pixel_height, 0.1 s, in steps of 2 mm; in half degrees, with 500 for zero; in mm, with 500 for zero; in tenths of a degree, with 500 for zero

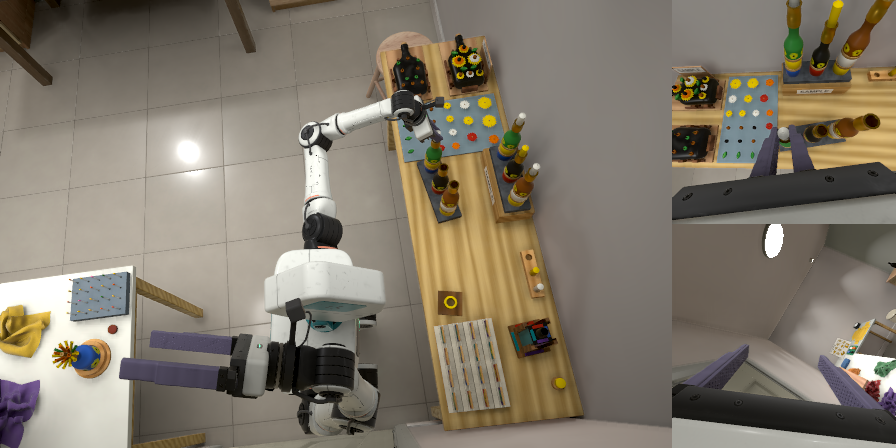R -329 671 62, -97 -24 8, -20 91 36, 128. L 177 1430 799, 44 89 11, 24 0 -97, 19. Base. Camera 1694, -10 94 33, 99 10 0

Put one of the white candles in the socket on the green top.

R145352511 L436134131500500501512 B500500500
